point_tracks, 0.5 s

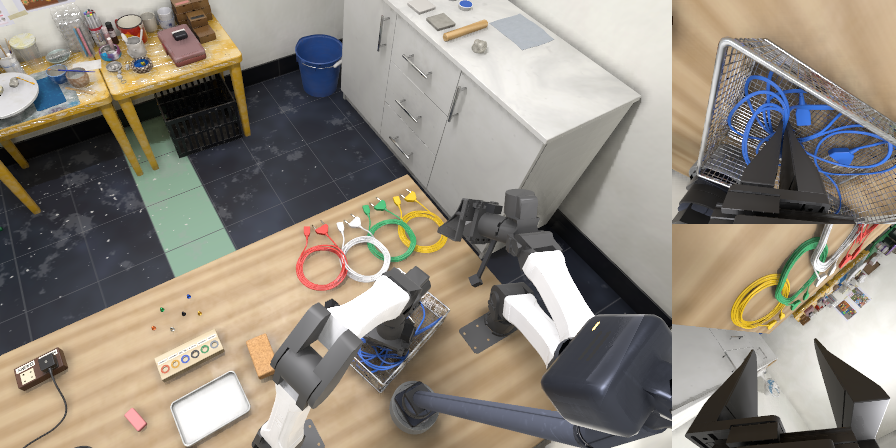R 288 19 1119, -55 -26 79, -81 -4 -58, 75. L 77 269 1041, 3 68 74, 44 -67 60, 5. Camera 1039, 2 -56 -83
0: (491.0, 245.2, 1.023)
1: (463.5, 231.4, 1.146)
2: (438.0, 230.1, 1.091)
10: (370.1, 312.1, 0.952)
11: (370.6, 335.3, 1.048)
12: (366.4, 344.2, 1.033)

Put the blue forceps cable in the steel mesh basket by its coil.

0: (484.6, 243.2, 1.022)
1: (454.2, 233.4, 1.143)
2: (430.8, 234.5, 1.089)
10: (370.1, 312.0, 0.952)
11: (372.4, 331.8, 1.053)
12: (364.7, 347.5, 1.027)
